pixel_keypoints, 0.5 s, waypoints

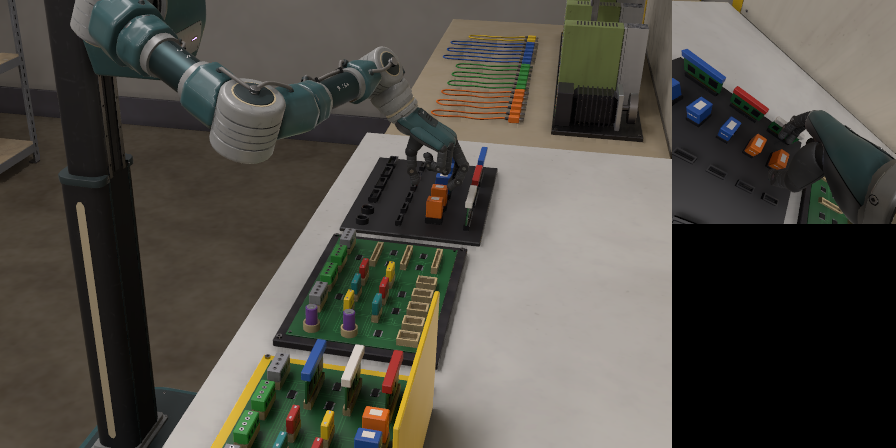R 175 -80 1565, 1 90 44, 97 9 -22, 49, tips 15 14 124, 24 78 125, 6 79 125, -10 40 66, -22 39 59. Base. Camera 697, 0 -90 -44

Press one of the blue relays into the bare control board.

R610317551591406549624411549t500501500i500499500m500500500r500500500l501500500 B500500500
